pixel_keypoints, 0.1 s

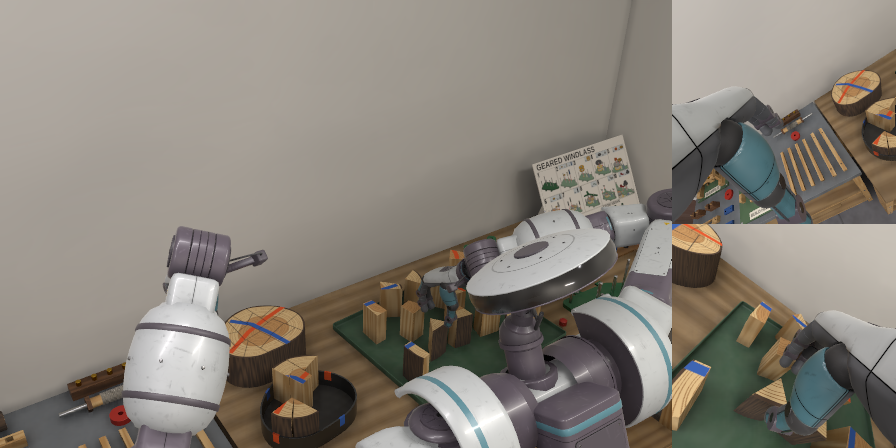R 263 230 1982, 0 85 53, -59 -43 69, 61, tips 22 17 153, 30 98 154, 6 99 154. L -244 182 1352, 1 86 52, 52 44 -74, 119, tips 21 14 152, 30 -130 154, 6 -130 154. Base. Camera 1368, -1 -86 -52

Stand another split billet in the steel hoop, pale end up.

R602584506608650507589628504t499503500i500496500m500496500 L355569500 B500500500
